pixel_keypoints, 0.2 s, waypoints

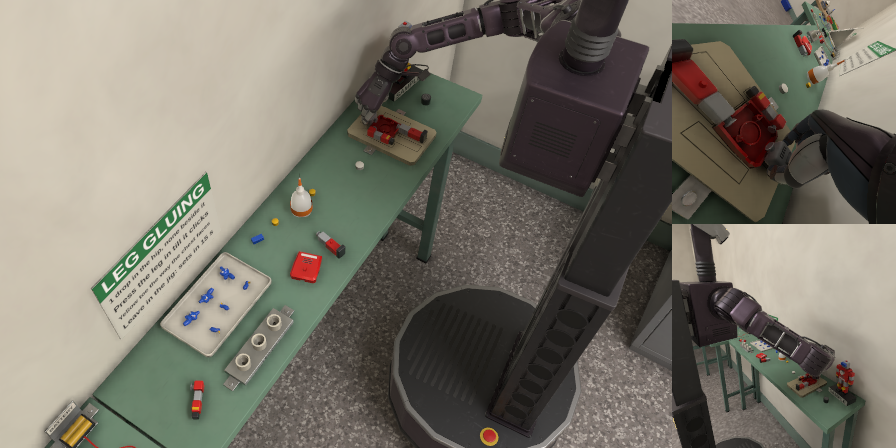R 82 -264 1660, -17 40 90, -53 73 -42, 15, tips 13 21 104, 13 58 105, 5 38 53, -9 35 47, -18 35 43. Base. Camera 1228, 0 -58 -81

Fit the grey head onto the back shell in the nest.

R544297501534335499531343503t501511498i502488497m500500500r500500500l500500500
